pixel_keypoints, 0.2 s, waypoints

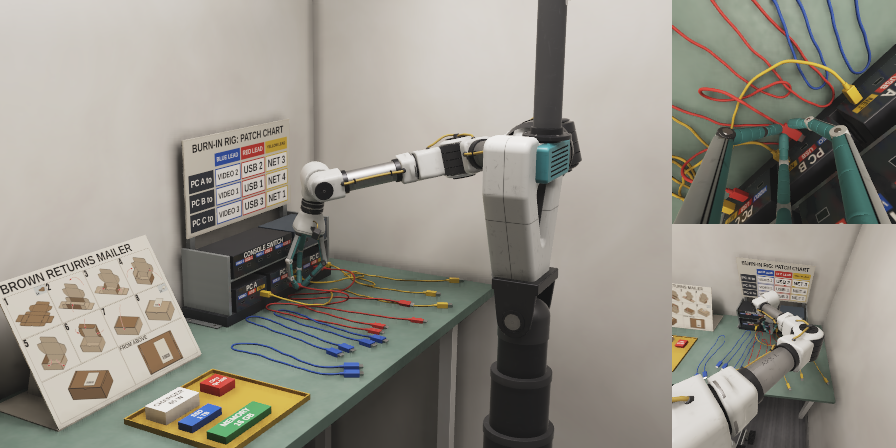R -96 156 2326, -16 93 32, -95 -23 21, 10, tips 0 -9 199, 16 4 201, -7 4 199. Base. Camera 781, 0 -97 -25

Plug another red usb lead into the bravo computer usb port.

R469522501468587500459583500t500506498i475491491m523495491 B500500500
